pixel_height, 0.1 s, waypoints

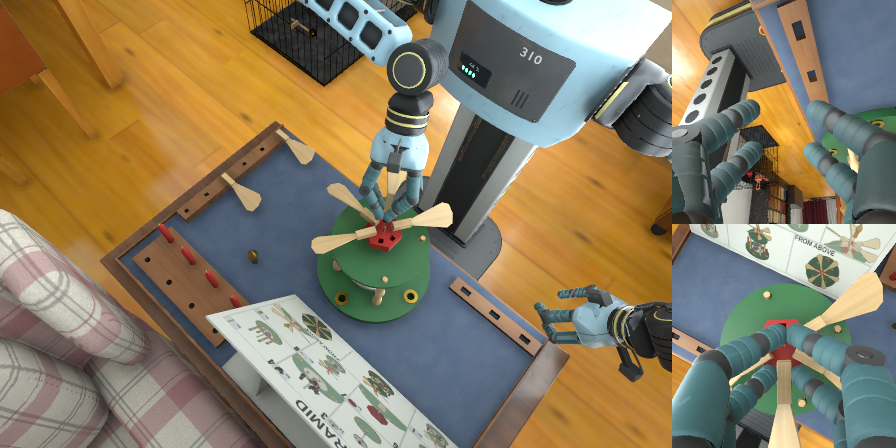R 98 630 335, -10 85 -52, -96 4 26, 0, tips 19 -4 130, 19 9 130, -19 12 131, -19 -12 132. L 394 737 198, -19 90 39, -90 0 -45, 33, tips 19 24 131, 19 -25 131, -19 -25 131, -19 24 131. Base. Camera 884, 2 90 44, 100 -3 0

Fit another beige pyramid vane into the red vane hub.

R387209249500499499500t500502499i500496499m500493498r500507498 L556309147500500500501t500500500i500499500m500500500r500501500 B500500500
